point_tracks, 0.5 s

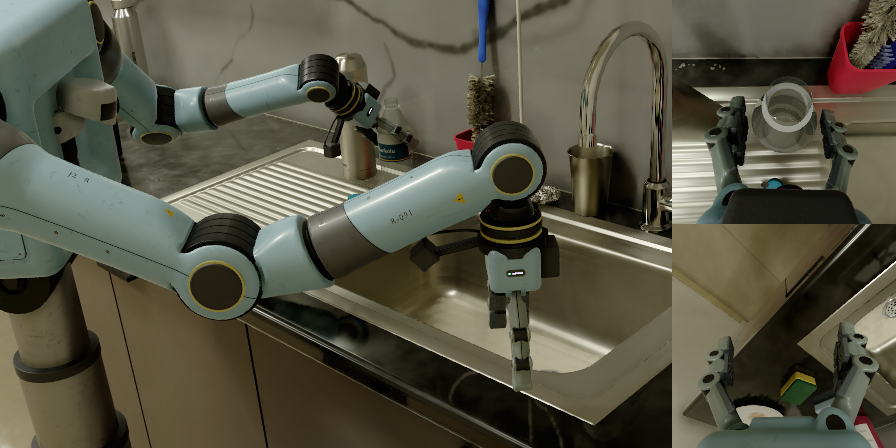R 197 145 1030, 11 91 41, 5 -42 91, 104. L 116 -160 1779, 63 40 66, 62 26 -74, 80. Camera 698, -11 -91 -41
0: (511.0, 258.0, 0.981)
1: (521.8, 387.9, 0.973)
2: (508.3, 326.1, 1.086)
10: (357.0, 107.9, 1.699)
11: (414.0, 143.6, 1.741)
12: (378.7, 133.6, 1.816)

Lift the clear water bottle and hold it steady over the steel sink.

0: (511.0, 258.2, 0.980)
1: (521.7, 388.1, 0.973)
2: (508.2, 326.3, 1.086)
10: (359.3, 111.4, 1.705)
11: (411.5, 145.3, 1.757)
12: (385.4, 137.8, 1.812)
